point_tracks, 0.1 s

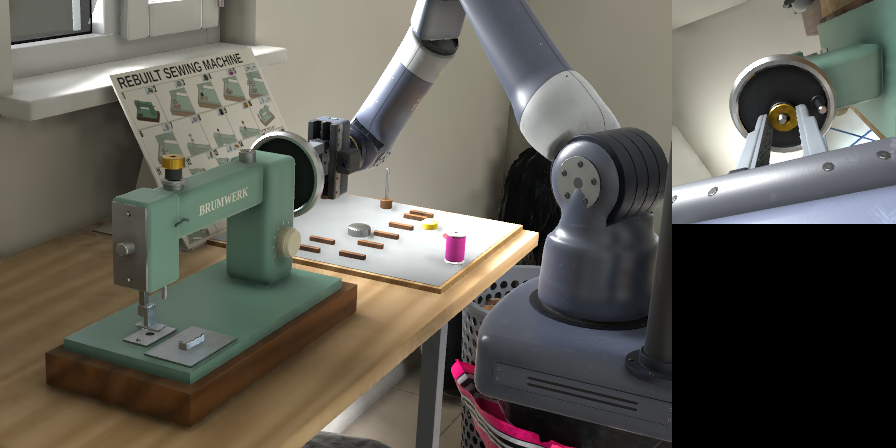R -56 -74 1502, -46 25 -85, -4 95 30, 29. Base. Camera 558, 4 -95 -29
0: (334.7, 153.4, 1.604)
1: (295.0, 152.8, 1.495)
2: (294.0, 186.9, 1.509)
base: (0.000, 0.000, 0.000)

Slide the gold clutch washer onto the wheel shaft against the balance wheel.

0: (333.2, 153.6, 1.601)
1: (293.1, 163.0, 1.495)
2: (292.6, 177.3, 1.501)
